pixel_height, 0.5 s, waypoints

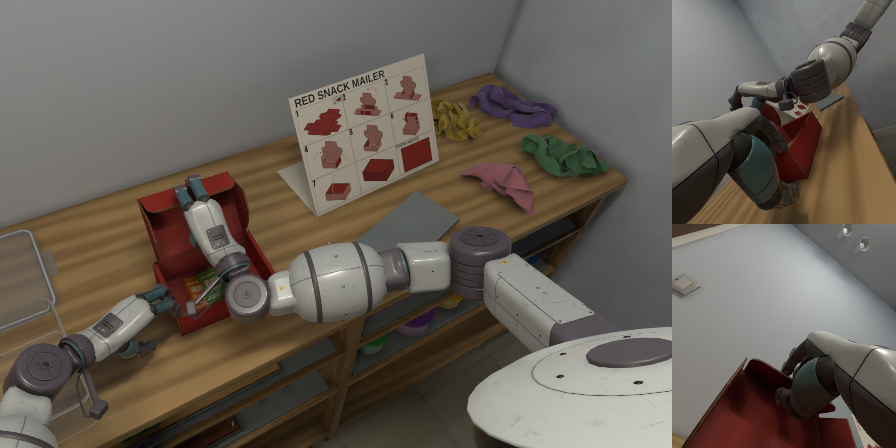R -221 839 776, -48 35 81, -17 -94 30, 11, tips 23 49 150, 30 81 152, 4 81 149. L -246 964 561, 28 85 45, -45 53 -72, 58, tips 22 -19 153, 30 -97 155, 6 -97 154. Base. Camera 1034, 7 75 66, 100 -10 0

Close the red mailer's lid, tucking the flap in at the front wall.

R183198205480501487549t498470504i500524503m502522506 L159329059497500502485t500500500i500516498m500500500 B500500500
